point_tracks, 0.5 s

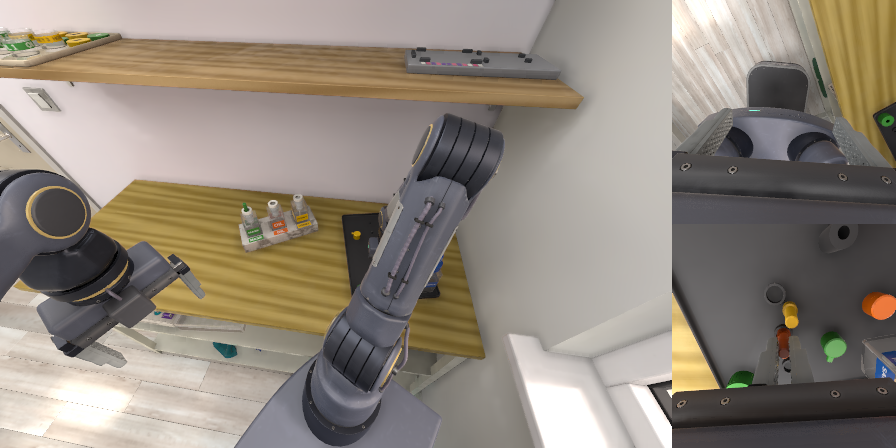R 153 137 798, 0 68 74, 100 2 -2, 11. L -258 143 359, 0 68 74, 59 -59 55, 110. Base. Head -54 47. Camera 730, 0 -68 -74
0: (387.9, 242.4, 0.709)
1: (377.4, 265.1, 0.798)
2: (386.9, 265.3, 0.797)
10: (101.5, 278.6, 0.271)
11: (198.5, 287.7, 0.395)
12: (110.5, 360.4, 0.324)
base: (0.000, 0.000, 0.000)
head: (-0.941, 0.827)

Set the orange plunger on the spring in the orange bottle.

0: (384.2, 233.5, 0.691)
1: (374.4, 257.7, 0.780)
2: (383.1, 258.0, 0.779)
10: (101.0, 279.1, 0.271)
11: (198.3, 287.9, 0.395)
12: (110.2, 360.9, 0.323)
head: (-0.939, 0.827)
